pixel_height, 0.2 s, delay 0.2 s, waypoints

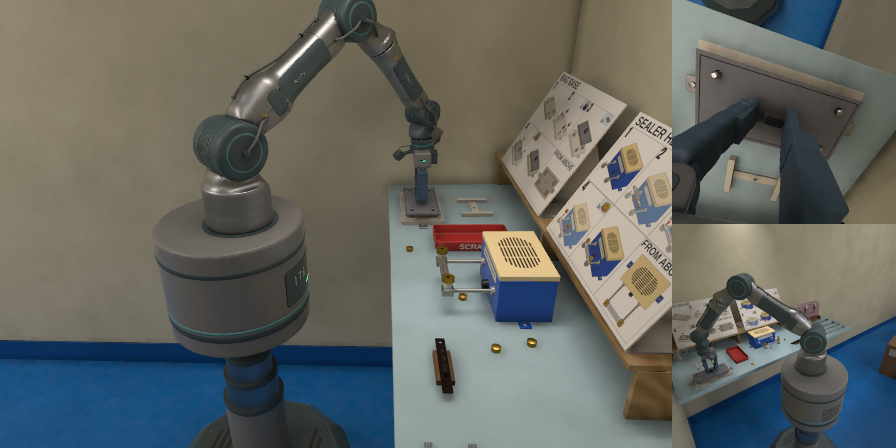R 228 599 1430, 0 100 0, 8 0 100, 32. Base. Camera 644, -2 43 90, 100 5 0

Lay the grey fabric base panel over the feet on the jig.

R419189058500501501496 B500499500
